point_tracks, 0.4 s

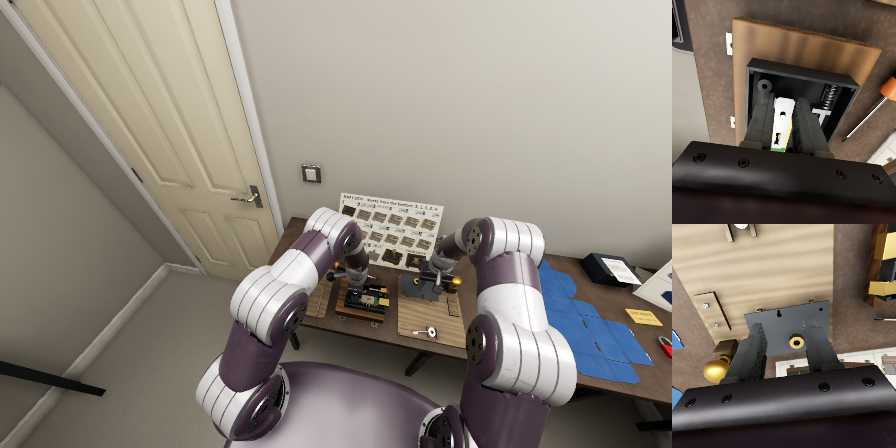R 328 226 804, 0 70 71, -98 -14 14, 42. L 76 269 842, 6 71 70, 21 -69 69, 24. Base. Camera 1748, 0 -71 -70
0: (437.3, 267.1, 0.719)
1: (435.4, 287.5, 0.800)
2: (417.5, 284.5, 0.808)
10: (355.5, 277.2, 0.758)
11: (356.1, 289.3, 0.857)
12: (354.4, 300.1, 0.827)
base: (0.000, 0.000, 0.000)

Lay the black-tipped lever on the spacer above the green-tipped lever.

0: (437.3, 267.2, 0.719)
1: (435.5, 287.6, 0.799)
2: (417.6, 284.5, 0.808)
10: (349.1, 269.4, 0.745)
11: (350.2, 282.6, 0.844)
12: (348.2, 293.3, 0.814)
